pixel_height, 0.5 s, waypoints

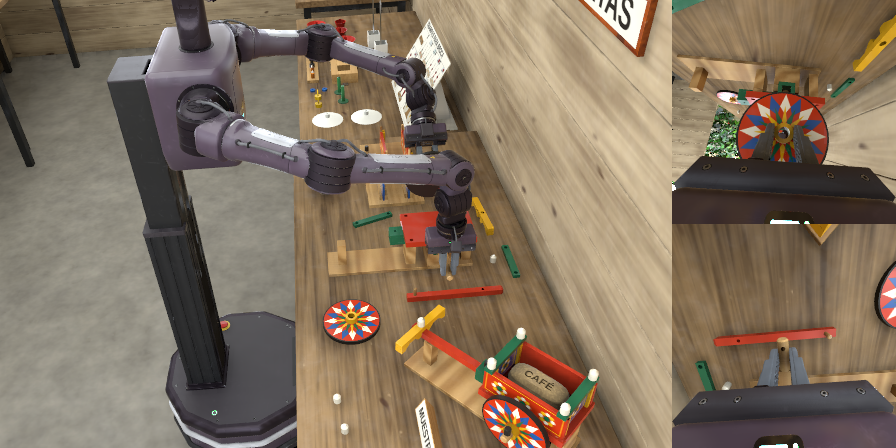R 215 1066 1154, 0 100 0, -100 0 -6, 14. L 198 961 1437, 4 59 -81, 100 1 5, 26. Base. Camera 1153, -3 62 78, 100 5 0

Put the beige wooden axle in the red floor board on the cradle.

R444257087500500500486 L428168193500500500474 B500500500
